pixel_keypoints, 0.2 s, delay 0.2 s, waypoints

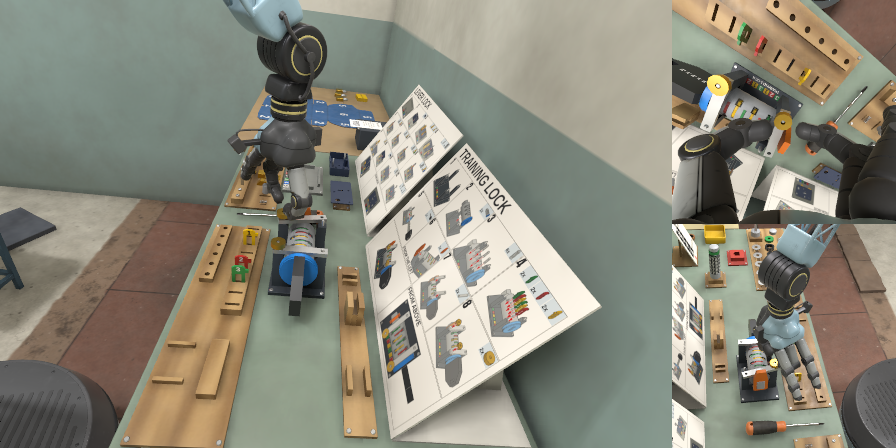R -100 -34 719, -12 83 54, -51 -52 69, 28, tips 0 -27 158, 30 124 157, 0 25 160, -30 124 157. Camera 487, 12 -83 -54

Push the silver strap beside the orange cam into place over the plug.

R453382500459482494440458505t500489502i500500500m500510502r500500500
